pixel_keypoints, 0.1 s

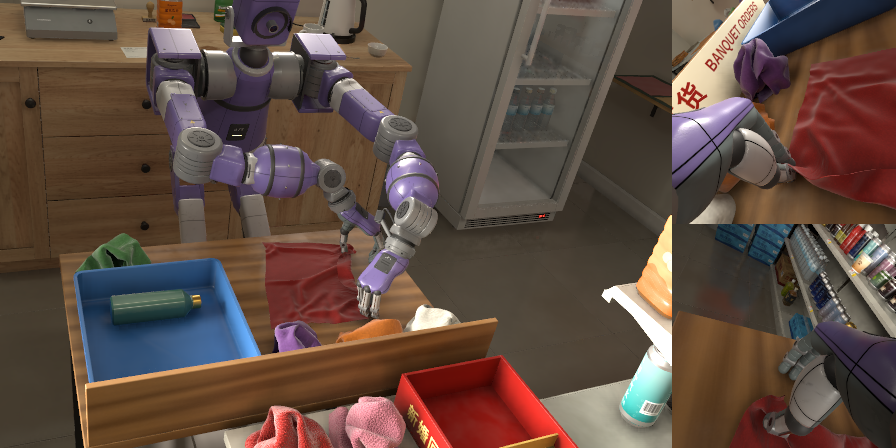R 55 66 1670, -15 84 52, 98 18 0, 51, tips 15 14 124, 21 79 126, 4 80 125, -13 80 121. L 64 180 1474, -16 84 52, 57 -35 74, 0, tips 14 -40 125, 19 -50 125, 5 -48 126, -12 -46 122. Base. Camera 927, 16 -84 -52

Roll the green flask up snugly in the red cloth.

R529476500508536500534543500t500505500i500495500m500495500r500495500 Lt503480492i500512495m500506496r500499500 B500500500
